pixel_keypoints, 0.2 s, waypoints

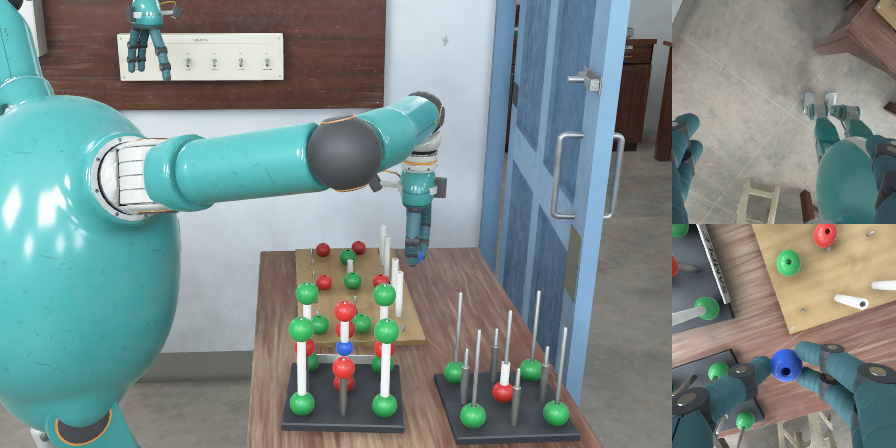R 131 49 1321, -1 94 34, 21 -33 92, 17, tips 0 -18 145, 12 17 147, -12 17 146. L -398 -332 1705, 0 94 34, 61 27 -74, 126, tips 0 75 145, 12 -74 147, -12 -74 147. Base. Camera 657, 1 -94 -34

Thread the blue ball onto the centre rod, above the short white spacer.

R599438465595548471597541461t500508497i500494498m500495498 L311183500 B500500500
